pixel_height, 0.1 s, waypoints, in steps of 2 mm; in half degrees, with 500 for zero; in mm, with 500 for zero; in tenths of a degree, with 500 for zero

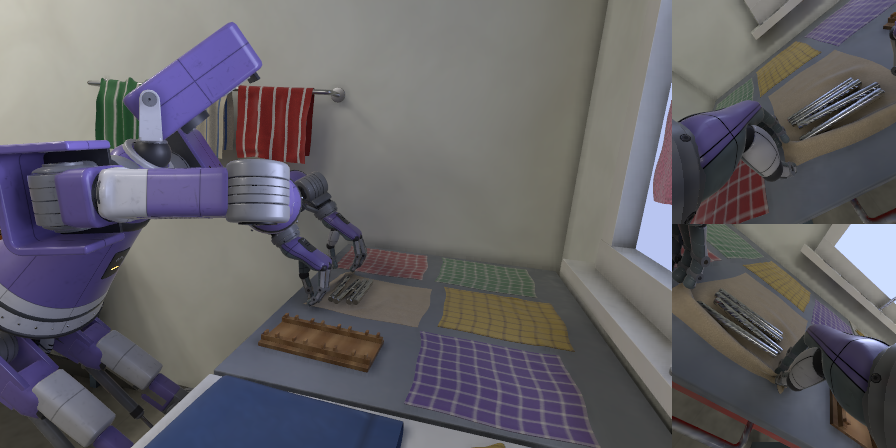R -26 362 899, 4 100 -1, 96 -4 -27, 0, tips 15 42 124, 22 53 126, 2 47 125, -12 47 121. L 43 343 1085, 1 100 -1, -96 1 27, 32, tips 15 -23 124, 21 -70 125, 4 -70 126, -13 -71 121. Base. Camera 1157, 1 21 98, 100 -6 0

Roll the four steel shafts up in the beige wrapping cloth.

R313297397500500500501t503528485i498481491m503491495r500500500 L344267403500501499499t500500500i500500500m500500500r500501500 B499500500
